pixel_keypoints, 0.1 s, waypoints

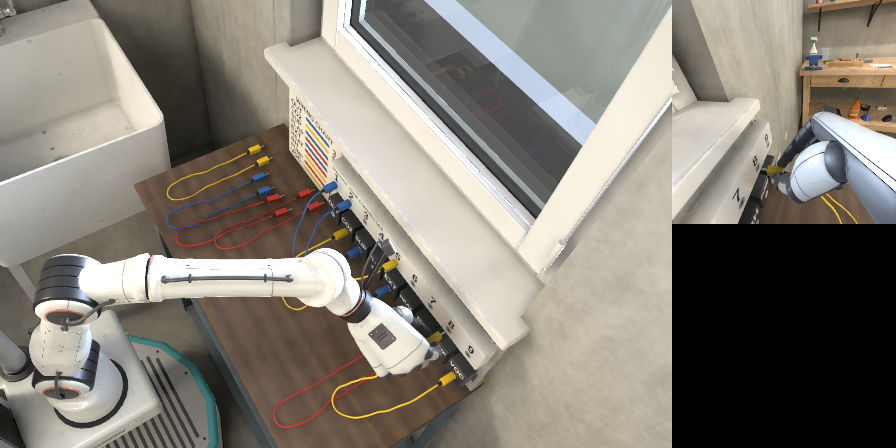R 180 227 1132, 48 20 85, 49 74 -46, 1, tips 23 51 177, 22 82 179, 9 64 89, -14 61 79, -31 60 72. Base. Camera 1248, 7 -55 -83

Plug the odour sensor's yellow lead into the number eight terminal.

R569665502591665500595674502t501510497i502489497m500500500r499500500l501500500 B500500500
